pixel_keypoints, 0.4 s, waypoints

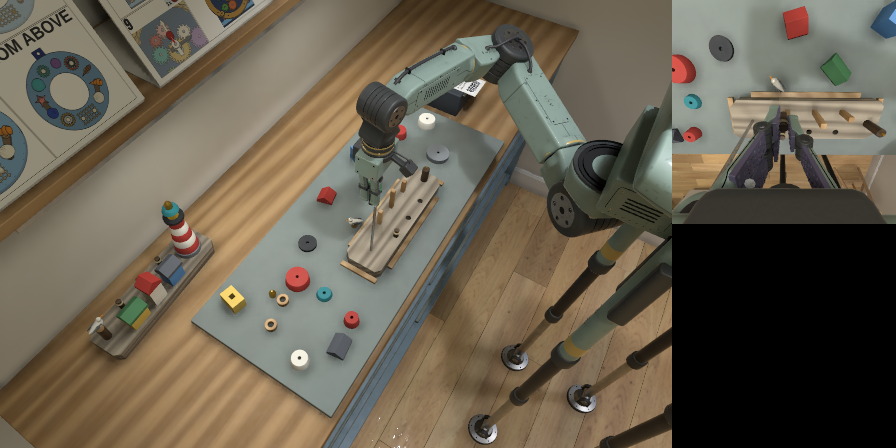R 79 -67 1058, -1 57 82, 55 -69 48, 9. Base. Camera 977, -1 -57 -82

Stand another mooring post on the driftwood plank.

R578402522569461522573452518 B500500500
